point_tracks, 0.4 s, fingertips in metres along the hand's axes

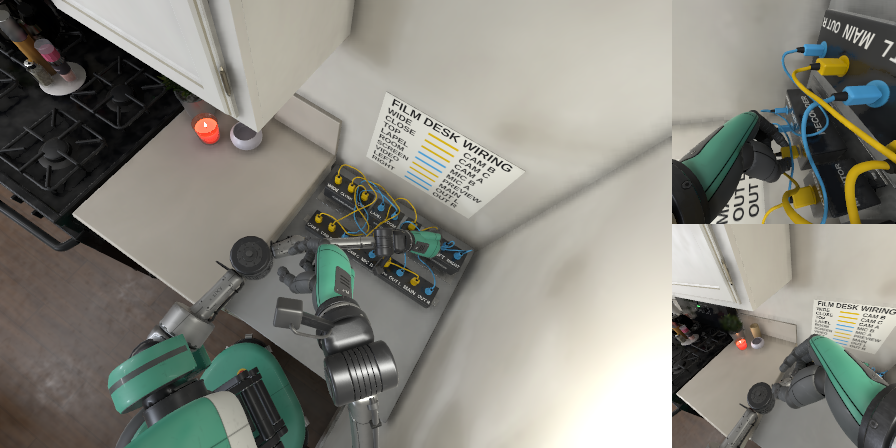R -72 58 530, -67 -1 74, 41 -84 36, 10, tips 15 29 124, 15 65 126, 6 43 74, -10 40 66, -22 39 59. L 282 40 1019, 38 -34 86, -86 -46 20, 4, tips 10 -35 124, 15 -63 126, 7 -45 62, -10 -43 56, -22 -42 51. Base. Camera 1028, 8 -35 -93
0: (341.6, 268.8, 0.442)
1: (284.5, 268.8, 0.525)
2: (293.2, 252.0, 0.536)
3 thumb: (0.015, 0.029, 0.124)
4 index: (0.015, 0.065, 0.126)
5 middle: (0.006, 0.043, 0.074)
6 ring: (-0.010, 0.040, 0.066)
7 little: (-0.022, 0.039, 0.059)
10: (422.1, 252.9, 0.916)
11: (425.0, 234.4, 1.021)
12: (432.3, 238.1, 1.017)
13 thumb: (0.010, -0.035, 0.124)
14 index: (0.015, -0.063, 0.126)
15 middle: (0.007, -0.045, 0.062)
16 ring: (-0.010, -0.043, 0.056)
17 little: (-0.022, -0.042, 0.051)
base: (0.000, 0.000, 0.000)

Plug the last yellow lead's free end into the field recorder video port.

0: (342.5, 266.9, 0.444)
1: (285.4, 267.3, 0.527)
2: (294.1, 250.6, 0.538)
4 index: (0.015, 0.064, 0.126)
6 ring: (-0.010, 0.041, 0.067)
7 little: (-0.021, 0.039, 0.059)
10: (421.5, 252.9, 0.931)
11: (423.0, 234.3, 1.037)
12: (429.1, 237.1, 1.033)
13 thumb: (0.019, -0.065, 0.110)
14 index: (0.022, -0.028, 0.109)
16 ring: (-0.010, -0.044, 0.055)
